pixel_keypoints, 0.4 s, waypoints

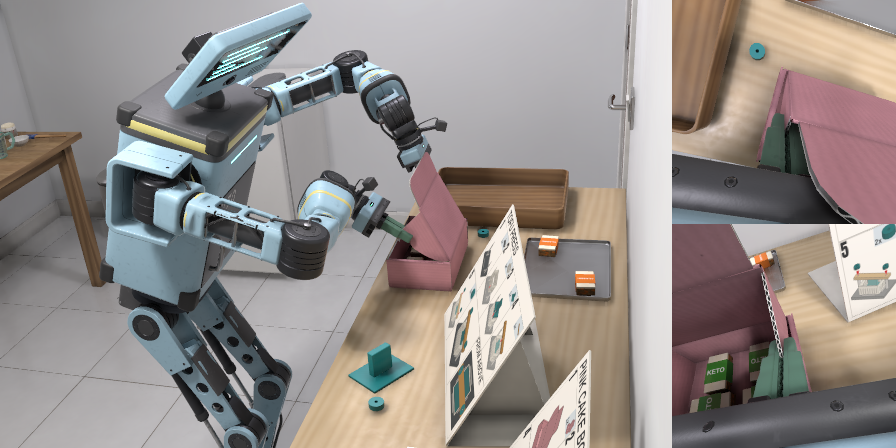R 164 27 1840, 86 51 -6, -33 47 -82, 2. L 242 -93 1990, 46 84 28, -25 43 -87, 2. Base. Camera 974, -11 -89 -43

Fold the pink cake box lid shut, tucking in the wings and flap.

R519503513567527506566532509 L560397512588455508589451504
